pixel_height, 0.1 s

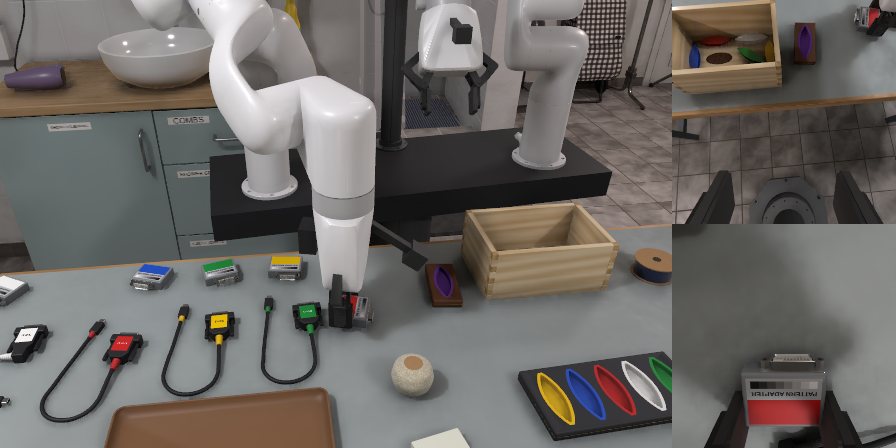R 5 488 589, 0 100 0, -15 0 -99, 49. L 185 319 889, 1 85 -53, -100 0 -2, 68. Camera 515, -1 53 85, 100 1 0

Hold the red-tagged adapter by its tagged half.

R343299026500500500491 L449102196
